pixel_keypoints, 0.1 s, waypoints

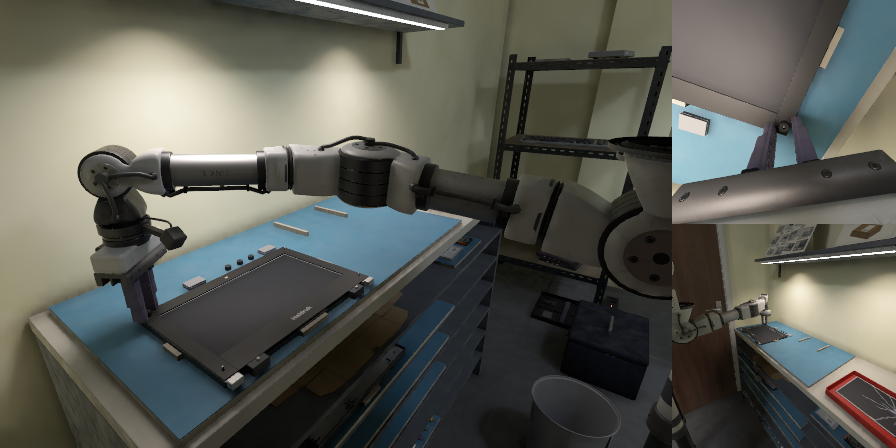R -306 135 595, 2 93 36, -7 36 -93, 22. Base. Camera 376, -2 -93 -36

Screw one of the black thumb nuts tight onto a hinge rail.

R293522499312619482306630516 B500500500
